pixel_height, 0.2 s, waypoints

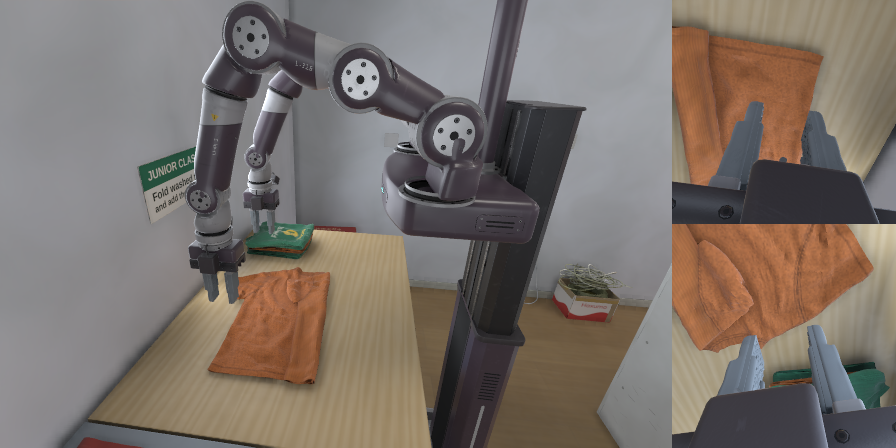R -215 422 911, 0 100 1, -99 0 12, 37. L -230 419 568, 0 100 0, -99 0 13, 33. Base. Camera 647, 1 40 91, 100 -2 0

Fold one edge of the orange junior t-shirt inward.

R263227227500500500500 B500500500
